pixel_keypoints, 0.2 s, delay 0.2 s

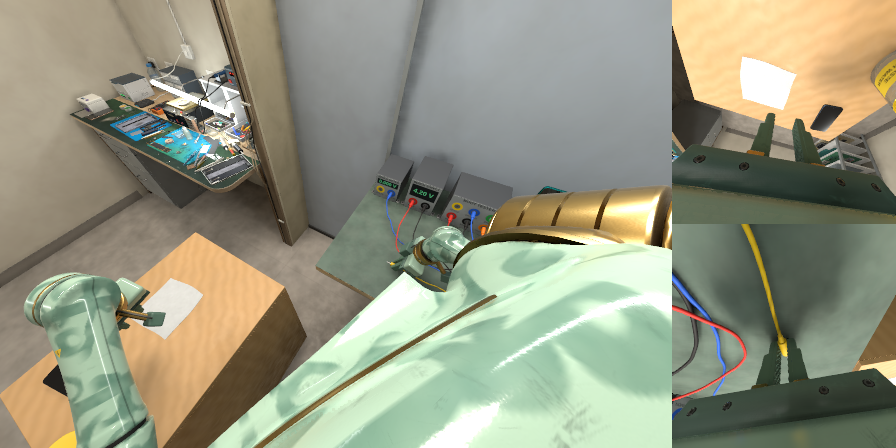R 195 131 718, -36 40 85, -51 67 -53, 11. L -458 206 498, -38 44 81, -36 74 -57, 26. Base. Head -40 52. Camera 662, 0 -62 -78

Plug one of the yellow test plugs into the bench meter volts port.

R591523408565537423562544431 L270626499 B500500500
